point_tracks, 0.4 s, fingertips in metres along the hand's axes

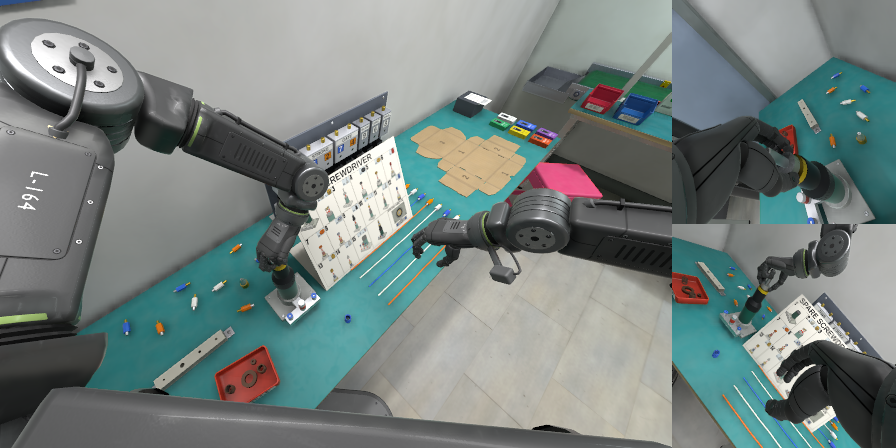R 193 69 511, 0 61 79, -83 -44 35, 31, tips 13 18 105, 20 61 105, 5 61 105, -8 34 56, -18 33 50. L -132 75 554, -4 59 80, 60 -63 49, 21, tips 11 -23 104, 21 -56 105, 5 -58 105, -8 -36 47, -18 -35 42. Base. Head 4 52. Camera 702, 0 -61 -79
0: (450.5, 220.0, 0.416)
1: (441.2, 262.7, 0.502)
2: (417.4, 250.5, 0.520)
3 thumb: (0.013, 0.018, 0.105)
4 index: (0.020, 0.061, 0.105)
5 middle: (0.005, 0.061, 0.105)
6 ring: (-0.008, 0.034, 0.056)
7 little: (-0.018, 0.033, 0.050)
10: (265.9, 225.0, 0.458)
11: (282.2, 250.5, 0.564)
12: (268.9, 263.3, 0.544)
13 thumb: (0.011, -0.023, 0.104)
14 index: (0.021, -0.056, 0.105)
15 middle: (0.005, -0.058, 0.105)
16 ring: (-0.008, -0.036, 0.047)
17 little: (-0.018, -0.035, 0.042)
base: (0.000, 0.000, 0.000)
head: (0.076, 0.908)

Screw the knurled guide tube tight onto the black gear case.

0: (450.6, 220.1, 0.416)
1: (441.2, 262.7, 0.502)
2: (417.6, 250.6, 0.520)
10: (268.1, 224.1, 0.458)
11: (279.4, 248.3, 0.567)
12: (274.3, 266.6, 0.538)
13 thumb: (0.011, -0.021, 0.104)
14 index: (0.020, -0.059, 0.105)
15 middle: (0.005, -0.061, 0.105)
16 ring: (-0.008, -0.035, 0.048)
head: (0.077, 0.907)
